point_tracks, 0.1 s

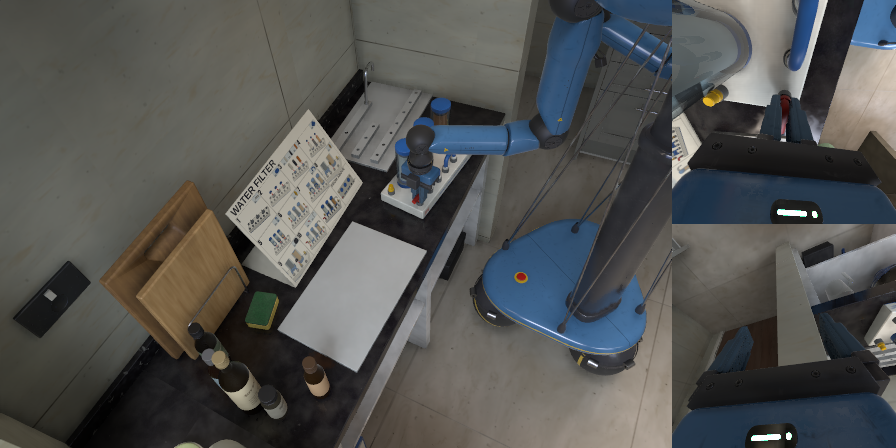R 691 -466 1607, -10 45 89, -61 67 -41, 94. L 243 -81 1480, 12 60 79, 79 42 -44, 13. Base. Camera 1988, -13 -60 -79
0: (574.2, 46.1, 1.501)
1: (562.3, 65.0, 1.631)
2: (546.4, 85.2, 1.584)
10: (419.2, 166.4, 1.385)
11: (423.7, 197.2, 1.472)
12: (413.8, 192.7, 1.487)
base: (0.000, 0.000, 0.000)

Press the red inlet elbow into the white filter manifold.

0: (574.3, 46.2, 1.501)
1: (562.3, 65.1, 1.631)
2: (546.4, 85.2, 1.584)
10: (418.7, 166.4, 1.385)
11: (421.4, 196.2, 1.476)
12: (415.5, 193.4, 1.485)
